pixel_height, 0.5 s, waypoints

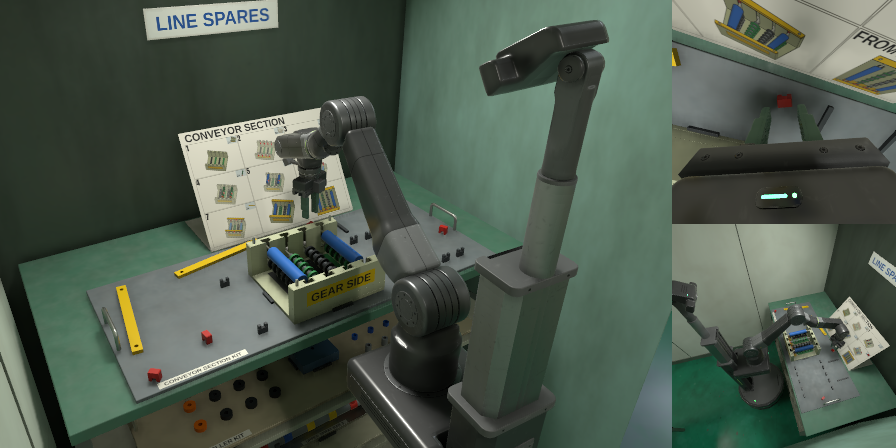R -67 799 1515, 0 100 0, 56 0 83, 36. Base. Camera 873, 1 49 87, 100 -1 0

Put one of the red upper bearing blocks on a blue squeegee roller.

R309221035500499500500
